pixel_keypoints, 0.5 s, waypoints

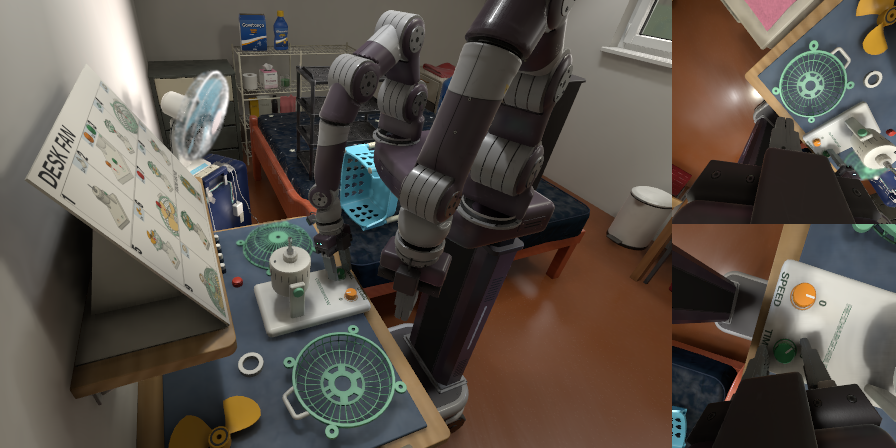R 10 125 1015, 18 89 41, -65 42 -64, 46. L 113 141 621, -5 81 59, -89 -30 34, 0. Base. Camera 754, 6 -81 -58

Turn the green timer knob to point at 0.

R505516480509560502494578501 L579544499559622501573631498 B500500500
